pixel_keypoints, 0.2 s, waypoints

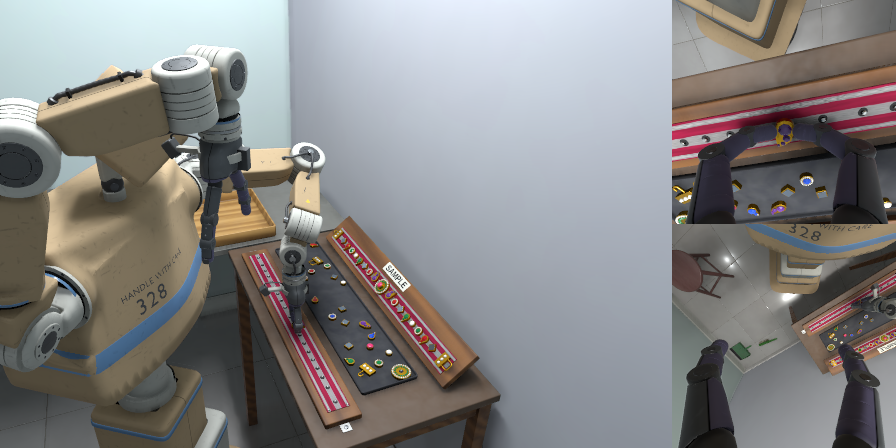R -164 7 818, -2 87 48, 22 -47 86, 126, tips 0 -74 146, 0 74 147. L -107 268 1413, -2 87 48, -24 -47 85, 16, tips 0 17 130, 0 -15 131. Base. Camera 947, 2 -87 -49

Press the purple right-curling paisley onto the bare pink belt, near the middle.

R386395500372542500410474500 L458598503458650499460657507t500492496i500511494 B500500500
